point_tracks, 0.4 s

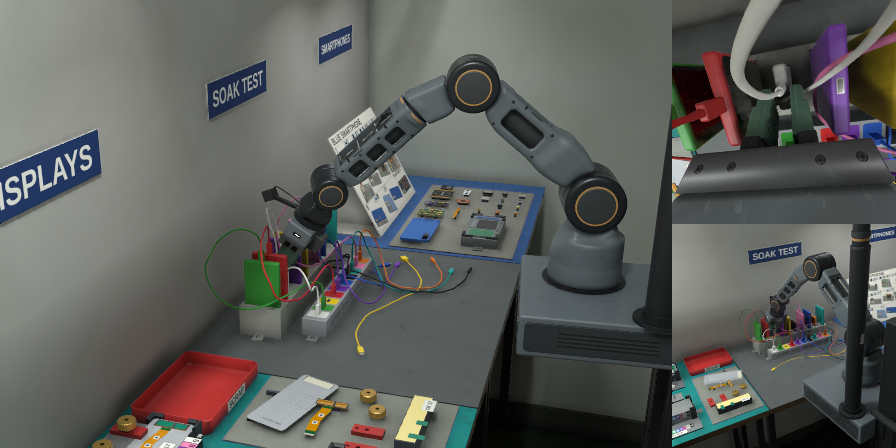R -103 72 1790, -47 77 44, 31 -32 90, 16. Base. Camera 802, 0 -94 -34
0: (311.9, 213.2, 1.738)
1: (281.6, 261.6, 1.774)
2: (287.9, 255.3, 1.807)
base: (0.000, 0.000, 0.000)

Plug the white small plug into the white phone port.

0: (321.6, 198.3, 1.725)
1: (292.3, 248.0, 1.762)
2: (297.8, 242.1, 1.792)
